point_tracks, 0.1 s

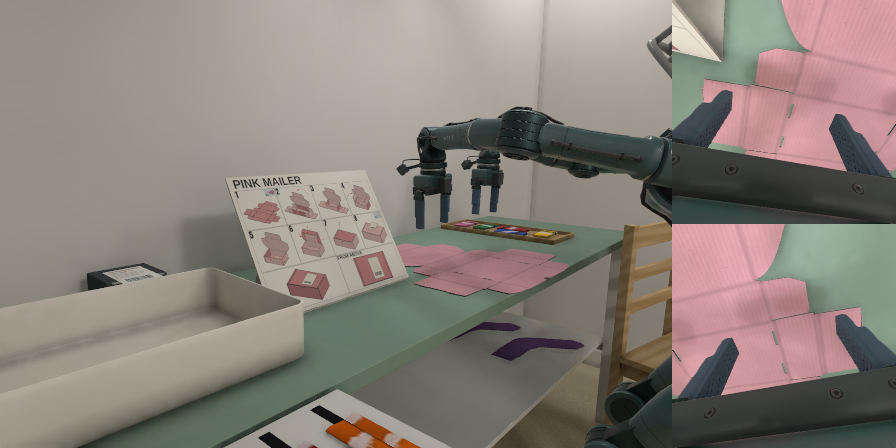R 451 -45 1423, -3 99 14, 70 -8 71, 100. L 250 -8 1216, 3 98 18, 70 -15 69, 100. Base. Camera 331, 0 -99 -17
0: (486.8, 168.4, 1.406)
1: (474.0, 209.4, 1.380)
2: (493.0, 207.2, 1.465)
10: (432.0, 173.6, 1.194)
11: (444.2, 216.8, 1.258)
12: (418.1, 223.6, 1.175)
base: (0.000, 0.000, 0.000)

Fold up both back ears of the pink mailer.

0: (485.7, 183.2, 1.411)
1: (472.9, 224.3, 1.385)
2: (491.9, 221.3, 1.470)
10: (432.2, 190.9, 1.202)
11: (444.2, 232.8, 1.266)
12: (418.4, 240.7, 1.183)
